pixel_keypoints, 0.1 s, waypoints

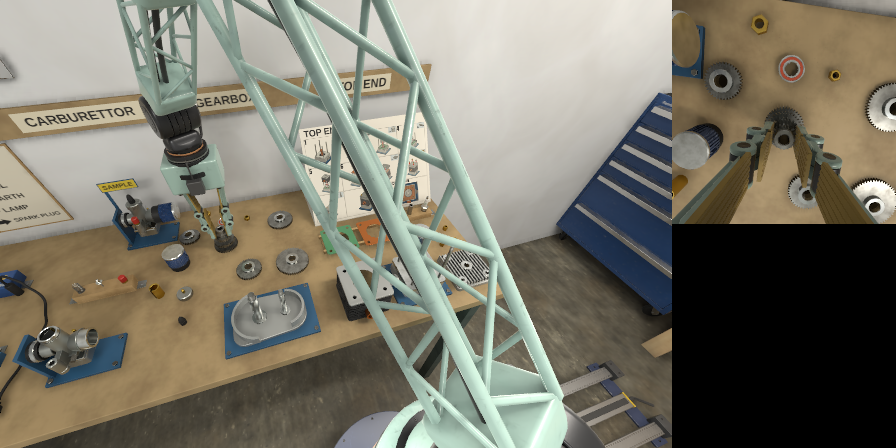R -335 11 822, 0 70 71, 96 -21 20, 30. Base. Camera 669, 0 -70 -71

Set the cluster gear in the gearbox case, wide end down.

R365438462376491468383489463 B500500500
